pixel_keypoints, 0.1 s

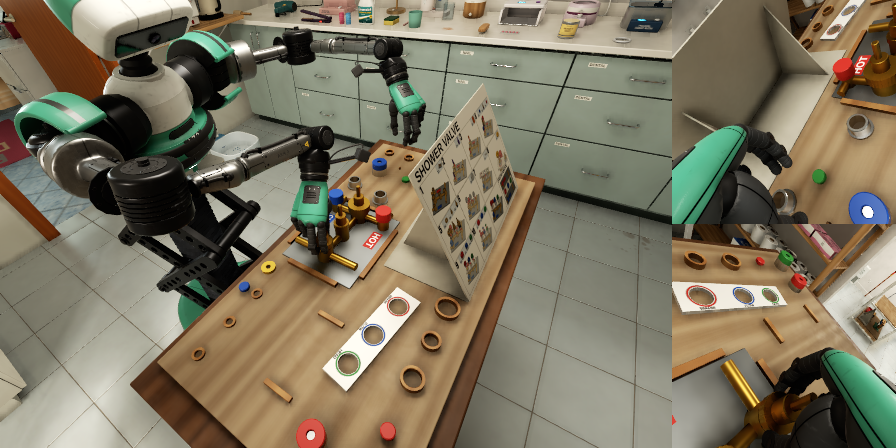R -28 36 731, 10 73 68, -18 69 -71, 37, tips 16 21 124, 24 72 125, 6 72 125, -10 43 56, -22 42 51. L 182 -244 898, 9 72 69, -41 -60 68, 47, tips 15 -15 124, 23 -77 125, 6 -78 125, -10 -40 66, -21 -39 59. Base. Camera 604, -8 -72 -69

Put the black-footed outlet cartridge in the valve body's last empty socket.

R479461497486507503488537494t500498500i500501500m500501500r500500500l501499500 L567303500t500500500i500500500m500500500r500500500l500500500 B500500500
